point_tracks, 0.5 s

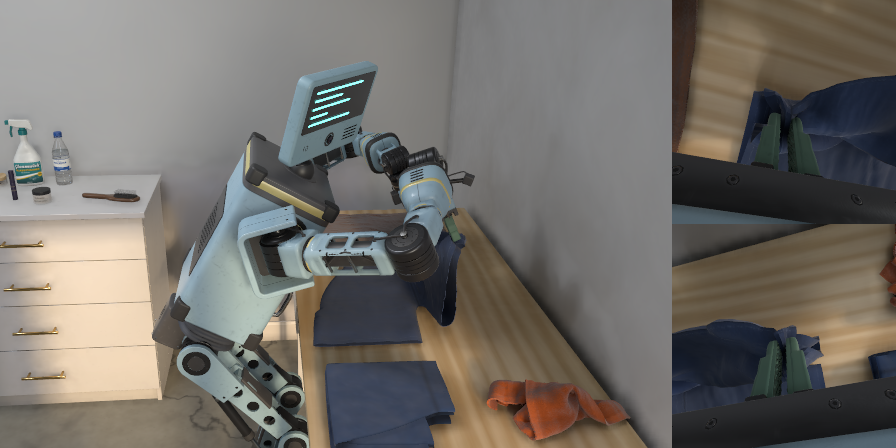R 302 27 1702, 41 83 38, 10 37 -92, 7. L 243 -10 2057, 31 86 40, 11 39 -92, 10. Base. Camera 1772, 1 -92 -38
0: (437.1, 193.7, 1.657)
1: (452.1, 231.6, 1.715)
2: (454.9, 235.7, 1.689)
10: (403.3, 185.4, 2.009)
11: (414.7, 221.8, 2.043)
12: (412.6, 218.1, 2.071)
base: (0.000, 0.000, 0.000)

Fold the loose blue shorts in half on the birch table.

0: (415.9, 192.6, 1.650)
1: (432.7, 230.4, 1.707)
2: (435.1, 234.2, 1.684)
10: (391.4, 185.0, 2.005)
11: (404.3, 220.6, 2.041)
12: (402.6, 217.5, 2.065)
